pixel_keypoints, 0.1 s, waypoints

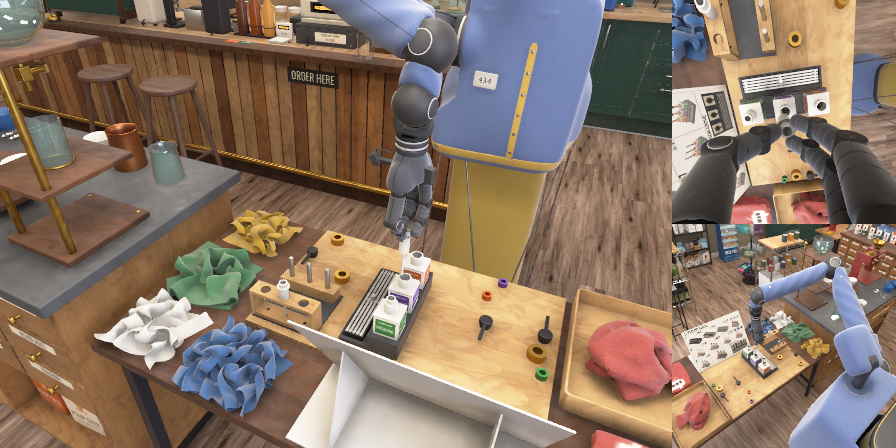R 142 9 950, 3 81 58, 61 -48 63, 7, tips 0 -15 176, 15 17 178, -15 13 179. Base. Camera 803, -1 -83 -56

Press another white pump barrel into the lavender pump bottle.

R575429501569509503573502499t500504499i500495498m500494498 B500500500
